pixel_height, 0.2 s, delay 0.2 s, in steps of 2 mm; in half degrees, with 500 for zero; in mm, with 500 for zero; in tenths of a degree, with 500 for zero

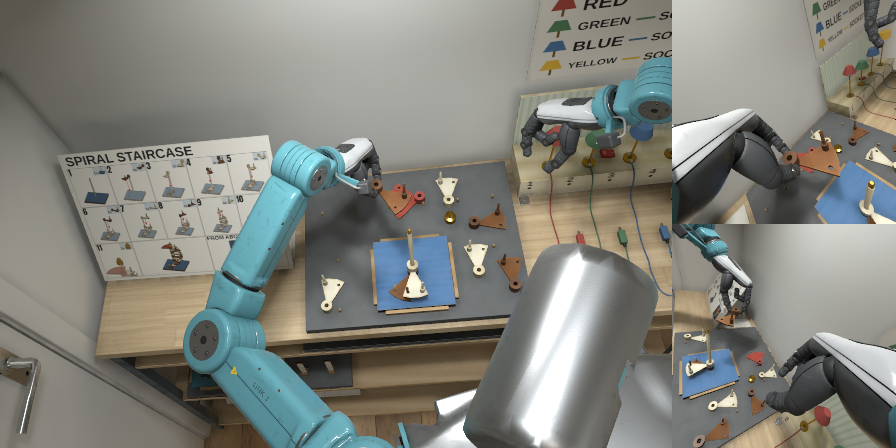R 213 871 600, -27 94 -22, -63 0 77, 16, tips 15 25 124, 16 69 125, 7 43 74. L -64 920 606, 27 96 -7, -27 0 -96, 7, tips 15 -31 124, 15 -60 126, 7 -45 63. Base. Camera 1953, -12 86 49, 99 14 0

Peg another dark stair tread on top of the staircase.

R538156541500500500501t500500500i501500500m500501500 L402214518499535499493t501485496i502515495m500501501 B500500500
